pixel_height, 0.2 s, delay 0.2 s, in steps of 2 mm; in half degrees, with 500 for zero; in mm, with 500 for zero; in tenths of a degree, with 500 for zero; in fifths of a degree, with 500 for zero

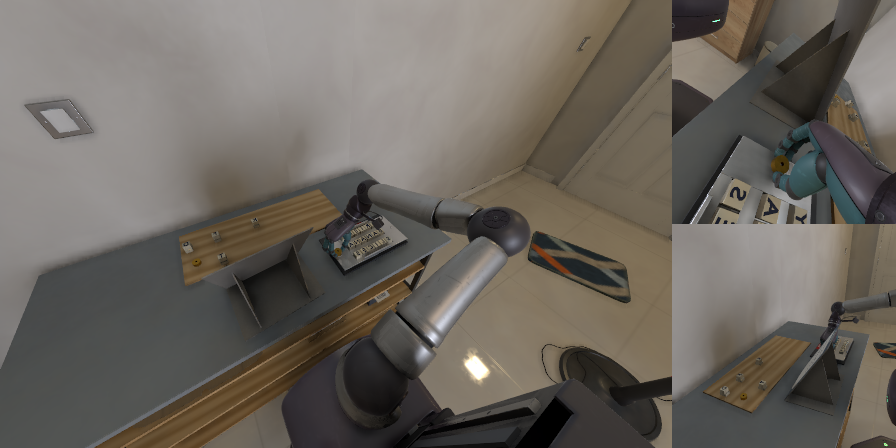R 7 619 496, 1 100 -1, -90 0 -44, 19, tips 13 29 124, 25 62 125, 6 65 124, -10 40 60, -21 40 54. Base. Head -31 44. Camera 1410, 0 70 71, 100 0 0

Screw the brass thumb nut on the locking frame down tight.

R337250395501607501485t506521494i497488496m500497499r500501497l500501497 B500500500
